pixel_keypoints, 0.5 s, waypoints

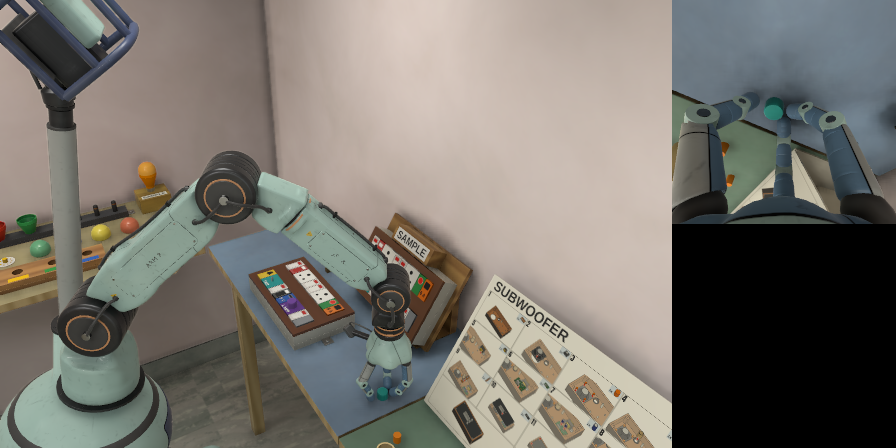R 107 337 1222, 2 86 50, 87 -26 41, 26, tips 0 -40 147, 10 6 147, -10 6 147. Base. Camera 1735, -2 -86 -51

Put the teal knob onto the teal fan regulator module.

R552676500543746502558738498t500513500i498499500m502499500 B500500500
